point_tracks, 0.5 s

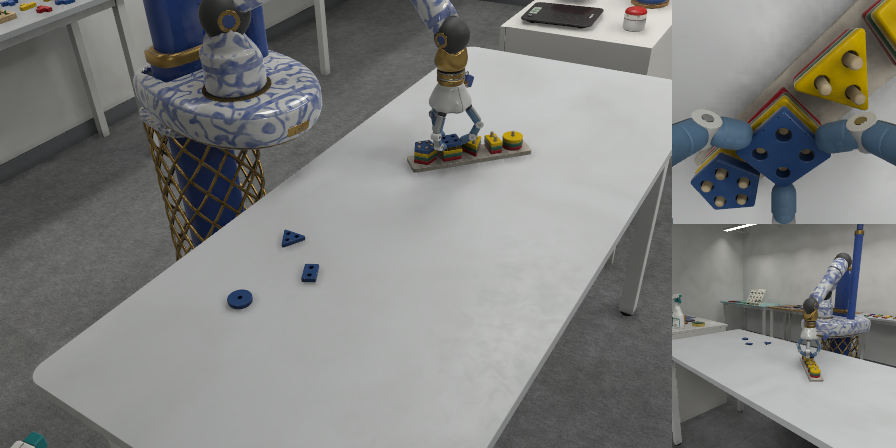R 256 -184 1603, 7 82 57, 44 49 -75, 47, tips 0 -32 136, 26 16 134, -28 16 135. Base. Camera 833, -7 -82 -57
0: (449.4, 92.9, 1.535)
1: (440.0, 135.8, 1.629)
2: (456.6, 147.8, 1.578)
3: (0.000, -0.032, 0.136)
4: (0.026, 0.016, 0.134)
5: (-0.028, 0.016, 0.135)
base: (0.000, 0.000, 0.000)

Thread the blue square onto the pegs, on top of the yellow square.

0: (449.5, 95.1, 1.538)
1: (441.9, 139.2, 1.626)
2: (454.7, 148.5, 1.587)
3: (0.000, -0.024, 0.133)
4: (0.018, 0.011, 0.130)
5: (-0.018, 0.010, 0.131)
